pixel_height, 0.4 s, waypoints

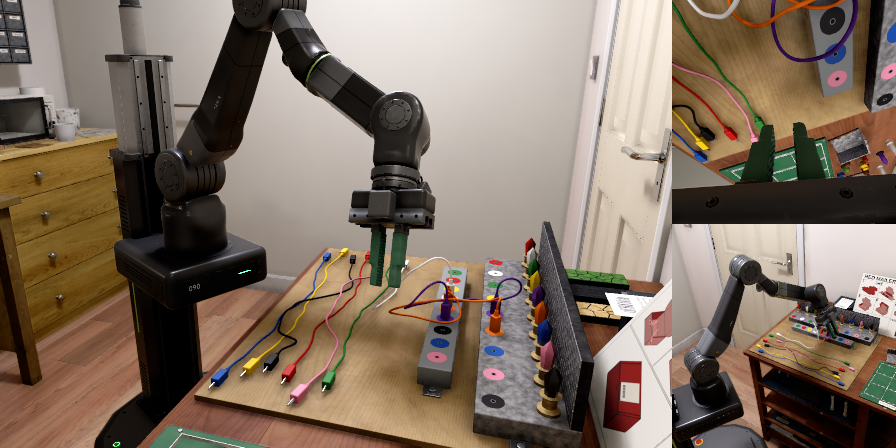R 69 282 652, -11 89 -44, 87 -13 -48, 17. Camera 407, 0 30 95, 100 0 0

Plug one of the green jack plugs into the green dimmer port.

R345321073461485529500
